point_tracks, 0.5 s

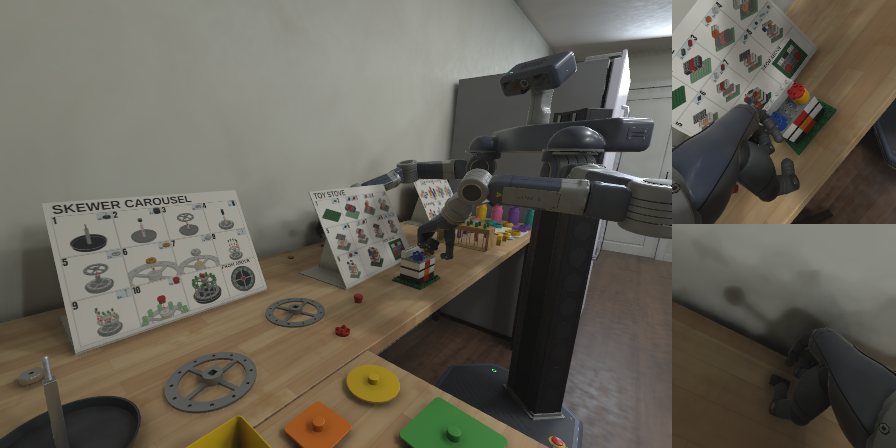R -49 65 1317, -20 98 0, -74 -16 65, 14, tips 17 26 106, 17 68 108, 7 44 74, -10 40 66, -21 39 60. L 277 93 872, -1 98 21, 45 20 -87, 14, tips 18 -27 106, 17 -67 108, 7 -43 74, -10 -40 66, -22 -39 60. Base. Camera 373, 2 -98 -21
0: (329.0, 210.5, 1.317)
1: (326.1, 239.5, 1.306)
2: (320.2, 238.0, 1.329)
3: (0.017, 0.026, 0.106)
4: (0.017, 0.068, 0.108)
5: (0.007, 0.044, 0.074)
6: (-0.010, 0.040, 0.066)
7: (-0.021, 0.039, 0.060)
10: (439.2, 214.1, 0.847)
11: (440.0, 258.7, 0.858)
12: (431.1, 255.2, 0.887)
13: (0.018, -0.027, 0.106)
14: (0.017, -0.067, 0.108)
15: (0.007, -0.043, 0.074)
16: (-0.010, -0.040, 0.066)
17: (-0.022, -0.039, 0.060)
base: (0.000, 0.000, 0.000)

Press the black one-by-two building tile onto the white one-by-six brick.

0: (329.2, 210.4, 1.317)
1: (326.2, 239.5, 1.307)
2: (320.2, 237.9, 1.329)
10: (442.2, 223.9, 0.817)
11: (443.9, 269.5, 0.832)
12: (431.9, 266.3, 0.854)
13: (0.018, -0.026, 0.106)
14: (0.018, -0.067, 0.107)
15: (0.007, -0.044, 0.074)
17: (-0.021, -0.039, 0.060)
